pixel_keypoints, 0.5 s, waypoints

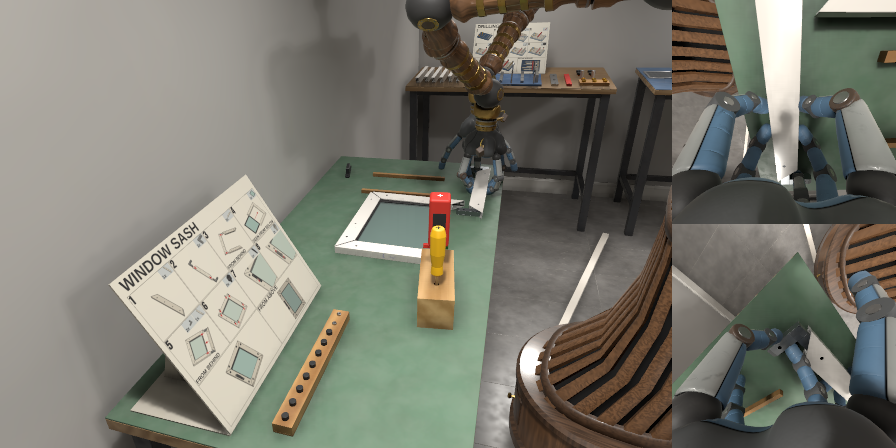R 472 -193 1685, 8 89 45, -27 45 -85, 13, tips 0 -16 178, 116 0 177, 0 16 178, -117 0 176. L 444 -116 1548, 5 90 43, -91 21 -34, 48, tips 0 35 178, 34 -4 177, 4 -32 176, -35 4 176. Base. Camera 653, -6 -89 -46

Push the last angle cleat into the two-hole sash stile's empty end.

R641361500639410503639416498t500496501i501500499m500505501r500500500 L646387501636445502650440499t500487495i482513492m490516493r515489494 B500500500
